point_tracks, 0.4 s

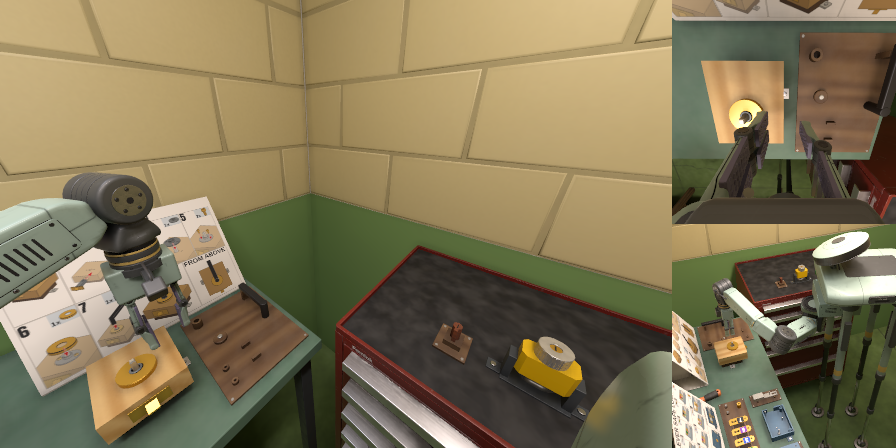R -312 187 414, 0 91 42, 65 -32 69, 40. Base. Camera 475, 0 -91 -42
0: (142.9, 271.1, 0.363)
1: (146.2, 334.8, 0.393)
2: (184.2, 314.4, 0.435)
base: (0.000, 0.000, 0.000)

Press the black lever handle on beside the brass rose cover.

0: (209.2, 247.7, 0.436)
1: (207.8, 303.0, 0.466)
2: (235.4, 288.0, 0.507)
